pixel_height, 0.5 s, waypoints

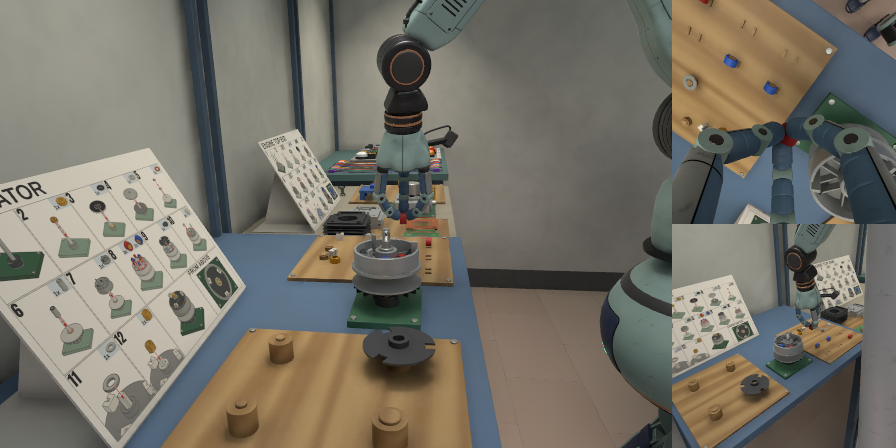R 109 211 806, 3 97 23, -15 23 -96, 6, tips 0 -8 144, 11 5 146, -12 5 145. Base. Camera 342, -1 27 96, 100 4 0

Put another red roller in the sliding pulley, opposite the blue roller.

R386223128515499497494t500505497i488495493m513495493
